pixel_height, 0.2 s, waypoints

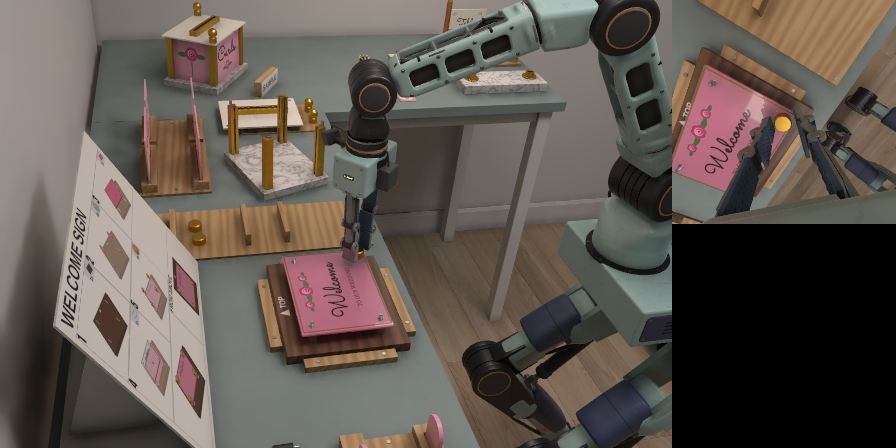R 77 691 949, 0 100 1, 54 -1 84, 32. Base. Camera 761, 3 57 82, 100 -6 0

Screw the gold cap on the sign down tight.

R357242070499444500481 B500500500
